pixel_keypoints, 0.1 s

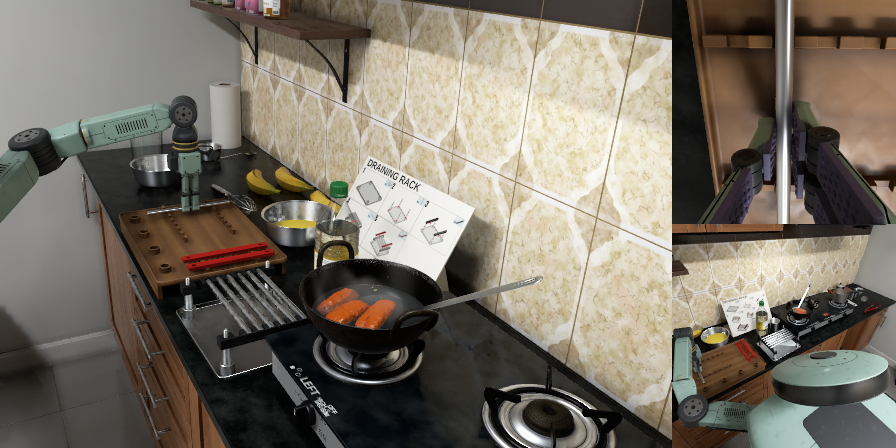R -387 -55 1692, -3 92 40, 47 37 -80, 11. Base. Camera 699, 4 -92 -39

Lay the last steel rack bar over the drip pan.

R351383481352447482354452486 B500500500
